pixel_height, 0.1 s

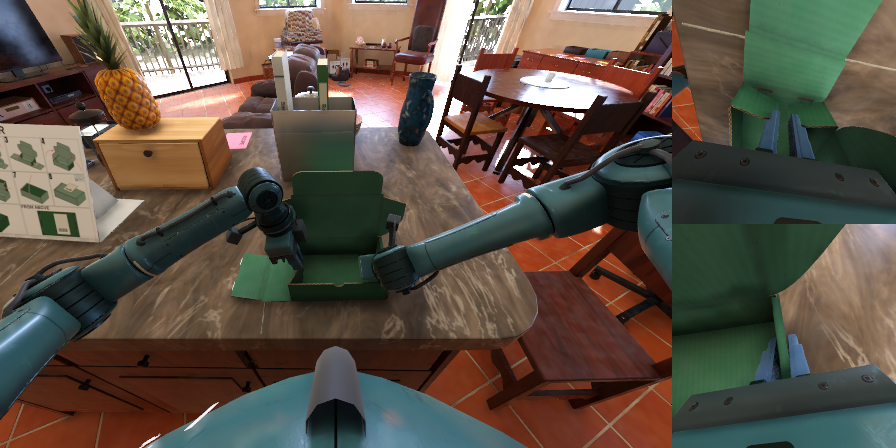R 110 484 383, 7 75 65, 99 -13 4, 14. L -88 449 359, 18 98 7, -6 -6 100, 14. Base. Head 0 43. Camera 510, 0 68 73, 100 0 0

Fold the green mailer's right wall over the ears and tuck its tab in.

R382264011503501494495 L296263050499500502501 B500500500 E501500
